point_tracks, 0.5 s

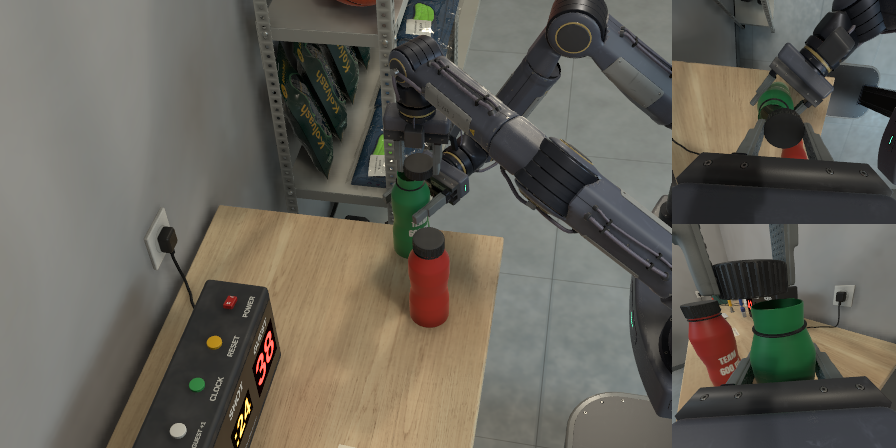R 126 -33 1676, -74 58 -34, -66 -50 56, 68. L 147 -105 1608, 8 70 71, 97 10 -22, 52. Camera 1305, -8 -70 -71
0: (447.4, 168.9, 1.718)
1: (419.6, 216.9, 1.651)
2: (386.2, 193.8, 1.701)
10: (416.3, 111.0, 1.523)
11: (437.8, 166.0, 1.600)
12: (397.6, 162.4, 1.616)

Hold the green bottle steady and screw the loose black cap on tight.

0: (450.5, 171.3, 1.723)
1: (421.3, 218.0, 1.659)
2: (391.5, 197.5, 1.703)
10: (411.1, 108.8, 1.531)
11: (429.6, 163.5, 1.610)
12: (394.8, 160.7, 1.622)
